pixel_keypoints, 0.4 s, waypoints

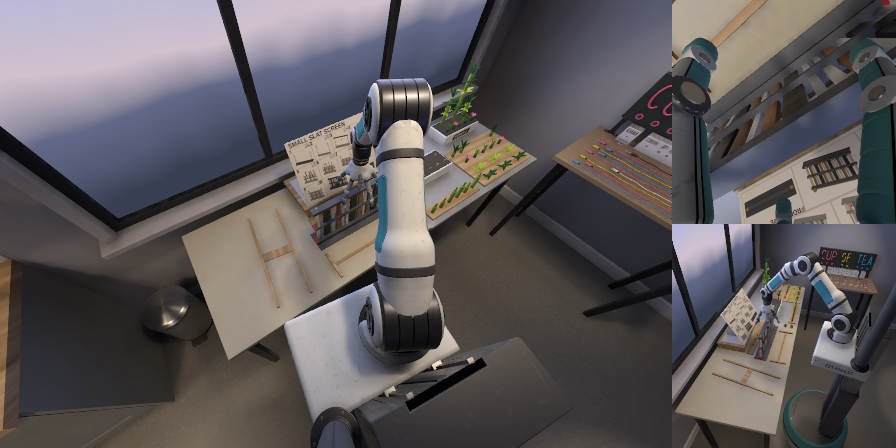R 90 -144 1031, 1 57 82, -54 -69 48, 158, tips 0 -91 147, 86 -28 147, 52 73 147, -53 72 147, -86 -28 146. Base. Camera 1015, 0 -55 -83

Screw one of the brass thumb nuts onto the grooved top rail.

R525409478535462483511424478t500502500i499500500m500500500r500500500l501500500 B500500500
